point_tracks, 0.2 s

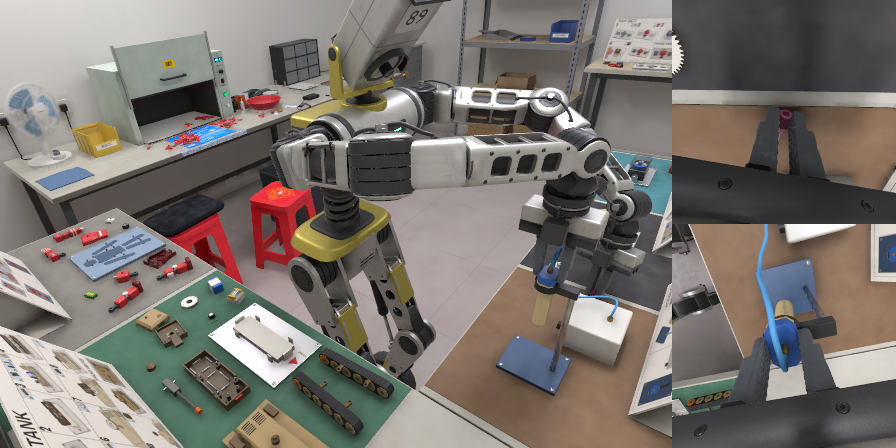R 359 78 693, 7 86 51, 75 29 -60, 27. L 591 151 943, -7 90 42, 58 38 -72, 11. Base. Camera 669, -8 -86 -51
0: (564.1, 206.9, 0.632)
1: (534.7, 265.0, 0.707)
2: (564.3, 274.9, 0.679)
10: (612.8, 242.7, 0.893)
11: (601.2, 292.6, 0.932)
12: (587.4, 285.9, 0.955)
base: (0.000, 0.000, 0.000)

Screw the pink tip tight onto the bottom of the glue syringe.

0: (564.1, 207.5, 0.633)
1: (543.0, 268.2, 0.700)
2: (555.6, 272.4, 0.688)
10: (615.6, 234.1, 0.882)
11: (601.3, 283.8, 0.925)
12: (592.0, 279.4, 0.940)
